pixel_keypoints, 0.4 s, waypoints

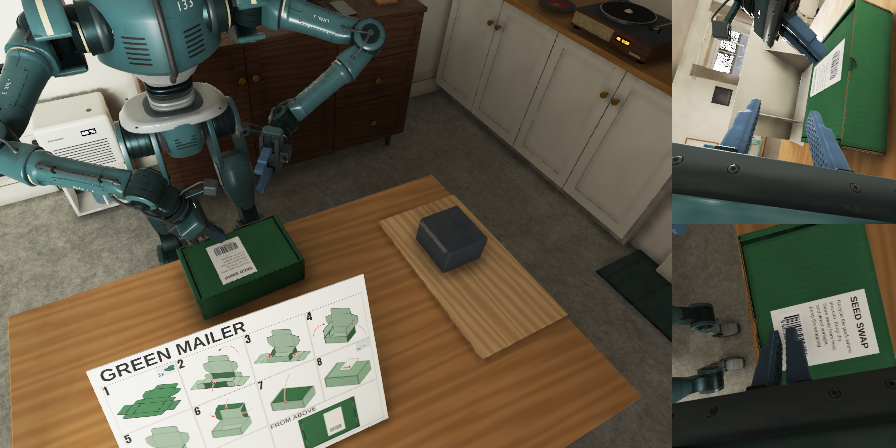R -254 23 989, 42 41 81, 48 65 -58, 6. L -172 -103 1040, -18 77 -61, -8 61 79, 49. Base. Camera 1688, 4 -67 -74

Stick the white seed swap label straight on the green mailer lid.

R306473465345497478353524458 L437369486424438489423401480 B500500500
